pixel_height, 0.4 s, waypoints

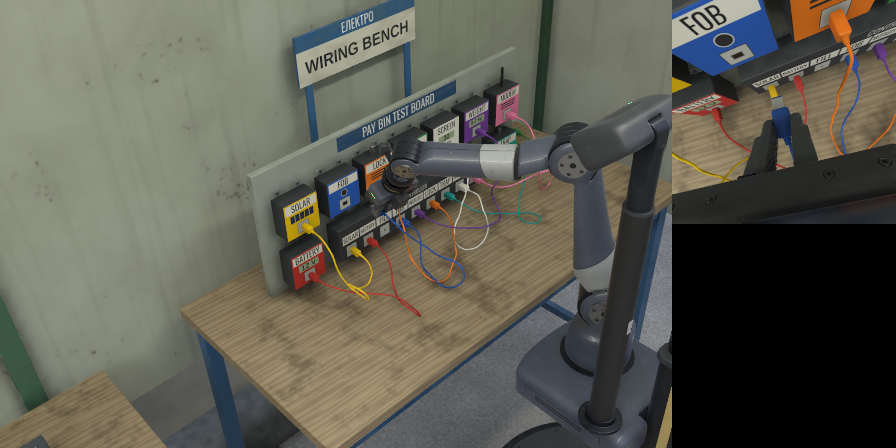R 20 1021 1460, -28 87 41, 82 -1 58, 17. Base. Camera 1242, -5 58 81, 100 8 0

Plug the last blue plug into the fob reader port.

R358208215500492501483 B500500500
